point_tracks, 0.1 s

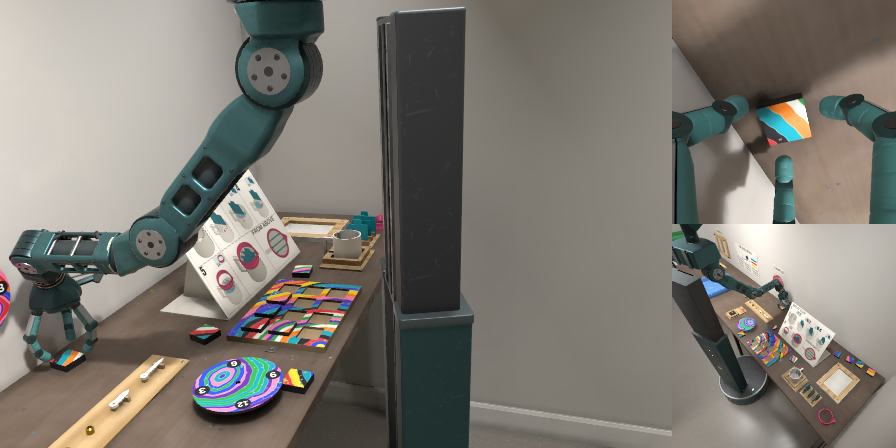R -551 248 1098, 6 94 32, 34 29 -90, 70, tips 0 -43 153, 37 22 152, -38 22 153. Base. Camera 602, -6 -94 -33
0: (53.5, 290.9, 1.059)
1: (69.3, 333.3, 1.138)
2: (64.4, 354.7, 1.058)
3: (0.000, -0.043, 0.153)
4: (0.037, 0.022, 0.152)
5: (-0.038, 0.022, 0.153)
base: (0.000, 0.000, 0.000)

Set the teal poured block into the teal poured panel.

0: (52.9, 291.6, 1.059)
1: (68.7, 333.9, 1.138)
2: (63.8, 355.4, 1.058)
4: (0.038, 0.022, 0.152)
5: (-0.037, 0.022, 0.153)
